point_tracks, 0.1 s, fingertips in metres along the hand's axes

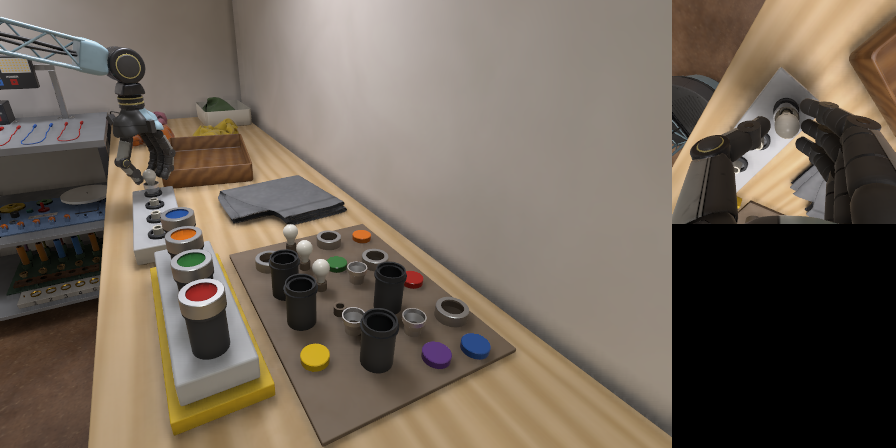R -523 -141 1044, -2 88 47, 46 -41 79, 42, tips 0 -31 176, 30 29 178, 0 34 179, -30 29 178. Camera 1279, 2 -89 -46
0: (136.6, 128.7, 0.988)
1: (136.9, 175.4, 1.020)
2: (155.9, 168.7, 1.069)
3 thumb: (0.000, -0.031, 0.176)
4 index: (0.030, 0.029, 0.178)
5 middle: (0.000, 0.034, 0.179)
6 ring: (-0.030, 0.029, 0.178)

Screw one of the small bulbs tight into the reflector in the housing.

0: (136.7, 128.7, 0.989)
1: (140.1, 175.9, 1.018)
2: (152.7, 168.4, 1.071)
3 thumb: (0.000, -0.032, 0.176)
4 index: (0.030, 0.030, 0.178)
5 middle: (0.000, 0.031, 0.178)
6 ring: (-0.030, 0.030, 0.178)
